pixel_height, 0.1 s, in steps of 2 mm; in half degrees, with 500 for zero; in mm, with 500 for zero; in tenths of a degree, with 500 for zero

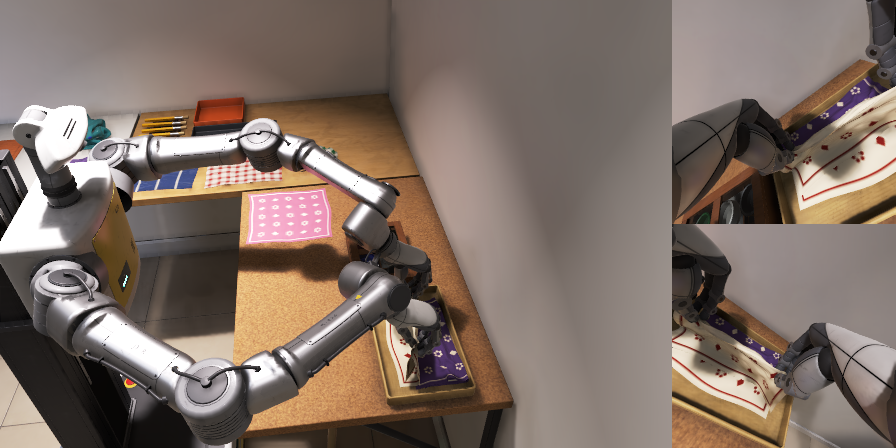R 134 919 738, 2 100 0, 100 -2 9, 0, tips 18 46 132, 24 60 135, 6 59 134, -11 57 131. L 145 946 911, 2 100 0, -100 2 -9, 0, tips 18 -44 133, 25 -59 135, 7 -59 134, -12 -55 131. Base. Camera 1805, -2 63 78, 100 4 0

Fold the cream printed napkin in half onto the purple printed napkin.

R414341443500500500500t500503499i499496498m500499500r500500500 L410291430500500500501t500495498i499503499m500501499r500499500 B500500500
